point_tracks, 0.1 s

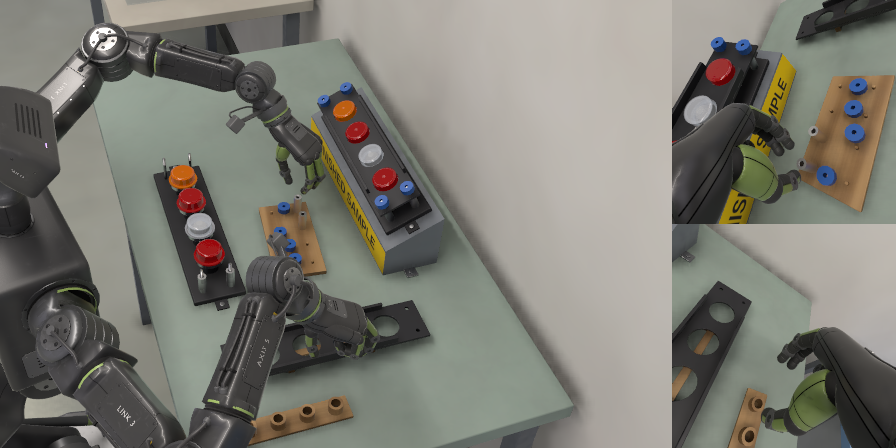R 2 199 1411, -6 72 69, 98 -9 17, 57, tips 15 10 124, 24 83 125, 6 83 125, -10 40 66, -21 39 60. L -77 -83 1767, -4 71 70, -88 -36 32, 25, tips 15 -27 124, 23 -66 125, 6 -66 125, -10 -40 66, -22 -39 59. Base. Camera 1261, 5 -72 -70
0: (340.9, 297.9, 1.328)
1: (312.5, 350.4, 1.404)
2: (360.0, 344.9, 1.417)
3: (0.015, 0.010, 0.124)
4: (0.024, 0.083, 0.125)
5: (0.006, 0.083, 0.125)
6: (-0.010, 0.040, 0.066)
7: (-0.021, 0.039, 0.060)
10: (297.5, 134.6, 1.683)
11: (287.2, 177.7, 1.774)
12: (306.3, 185.4, 1.760)
13: (0.015, -0.027, 0.124)
14: (0.023, -0.066, 0.125)
15: (0.006, -0.066, 0.125)
16: (-0.010, -0.040, 0.066)
17: (-0.022, -0.039, 0.059)
base: (0.000, 0.000, 0.000)

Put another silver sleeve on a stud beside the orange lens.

0: (340.9, 297.9, 1.328)
1: (312.4, 350.5, 1.404)
2: (360.0, 344.9, 1.418)
3: (0.015, 0.011, 0.124)
10: (297.6, 142.6, 1.696)
11: (287.2, 184.9, 1.787)
12: (306.3, 192.7, 1.773)
17: (-0.021, -0.039, 0.059)
